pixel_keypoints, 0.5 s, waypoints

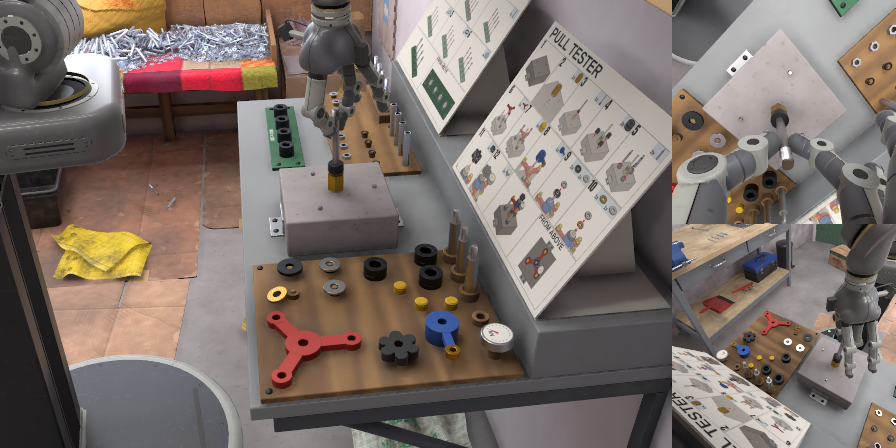R -2 -171 1214, 3 78 62, 62 -50 61, 6, tips 0 -15 176, 30 98 175, 0 14 178, -30 98 175. Camera 716, 0 -84 -55

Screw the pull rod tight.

R491244504492346505504345492t500511496i500497502m500483493r500497502
